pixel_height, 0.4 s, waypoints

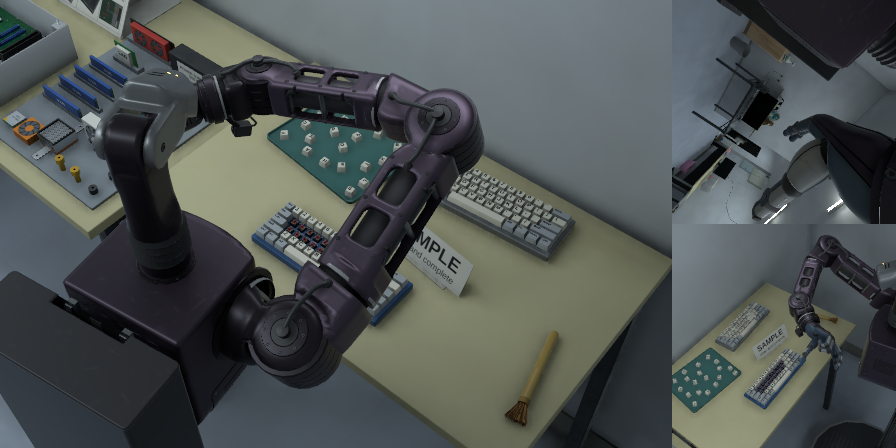R -312 801 865, -93 12 35, -36 -4 -93, 81, tips 13 -11 103, 20 89 104, 6 90 105, -9 33 56, -18 33 50. Base. Camera 1260, -2 76 65, 100 2 0

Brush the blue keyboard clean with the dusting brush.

R180099410360545530500t500500500r500500500l500500500 B500500500
